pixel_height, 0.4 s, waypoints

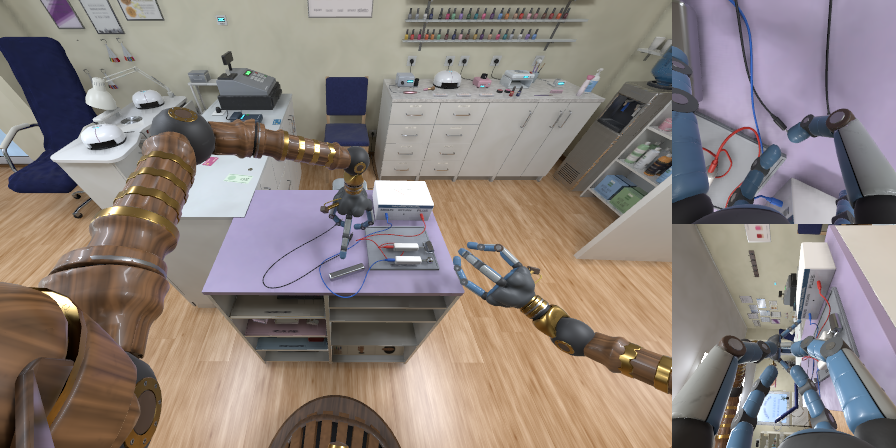R 385 570 420, -58 -4 81, -58 72 -38, 35, tips 0 -27 179, 27 0 179, 0 28 179, -27 0 179. L 54 650 603, 0 100 0, -97 0 23, 21, tips 0 20 163, 146 0 158, 0 -20 162, -145 0 159. Base. Camera 702, 0 72 69, 100 0 0

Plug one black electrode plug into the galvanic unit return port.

R465253132t500500500i500500500m500500500r499499500 L350228045500502499500t500500499i500500500m500501500r499500499 B500500500
